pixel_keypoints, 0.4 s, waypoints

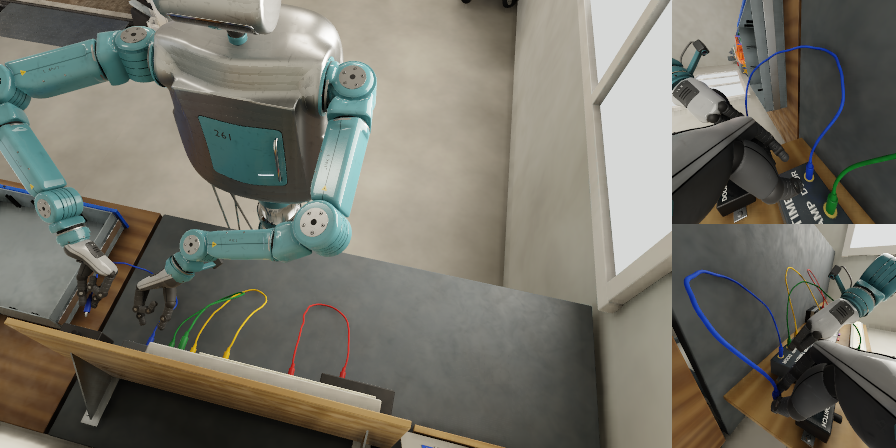R -544 171 1005, -29 94 14, 96 29 3, 1, tips 10 33 125, 16 54 126, 6 45 64. L -413 220 1017, -15 98 10, 97 17 -18, 17, tips 15 -25 124, 15 -70 125, 6 -44 74. Base. Camera 1947, 0 -53 -85

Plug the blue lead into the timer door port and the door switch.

R279528483267605479273608478t504511497i501490497m500500499 L323554417330640417312635422t500500500i500501500m500500500 B500500500
